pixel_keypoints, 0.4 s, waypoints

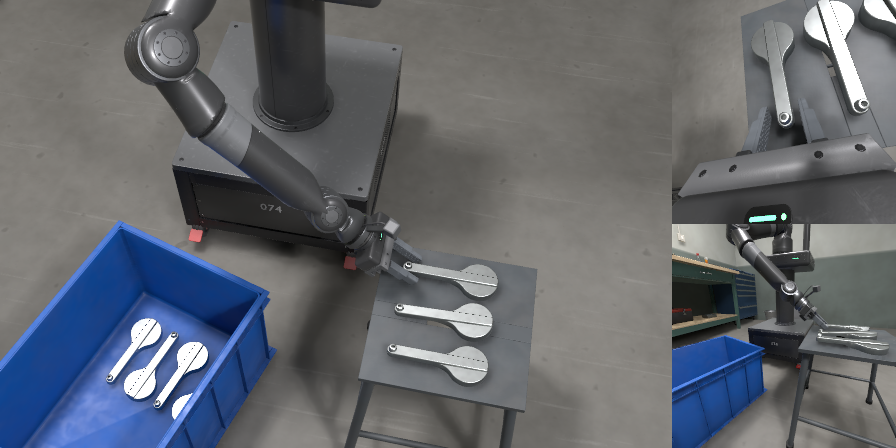R 148 85 1613, 75 50 43, -21 80 -57, 40. Camera 1787, 0 -57 -82

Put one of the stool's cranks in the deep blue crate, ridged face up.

R530519500577547499573581501
